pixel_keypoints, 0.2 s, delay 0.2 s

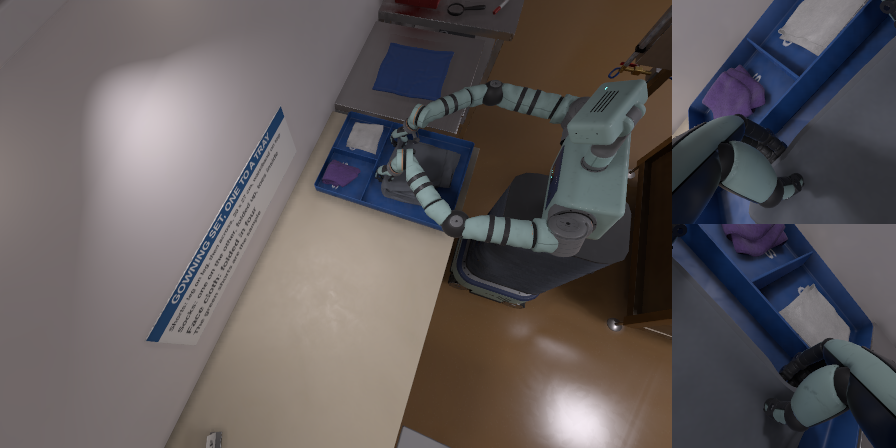R 282 -342 1401, 28 44 85, -88 -22 41, 14, tips 13 30 103, 18 56 105, 4 56 104. L 215 -184 1342, 28 44 85, 89 22 -41, 12, tips 14 -30 103, 17 -55 104, 3 -56 104. Base. Camera 1213, -10 -38 -92

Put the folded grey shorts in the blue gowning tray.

R559343473567374475555371479t500486502i500506500m500506501 L545398473554427474542423479t499514501i500493501m500493501 B500500500
